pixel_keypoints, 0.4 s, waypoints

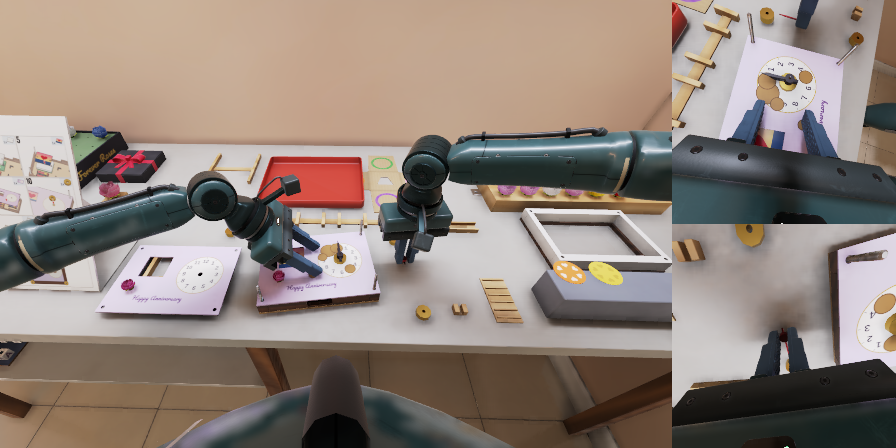R 132 62 553, 1 71 70, -99 7 -7, 11. L -42 61 532, 65 49 58, 12 69 -71, 49. Base. Head 0 44. Camera 457, 0 -72 -69

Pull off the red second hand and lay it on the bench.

R577488528570553523560555525 L427508517478575520475535512 B500500500
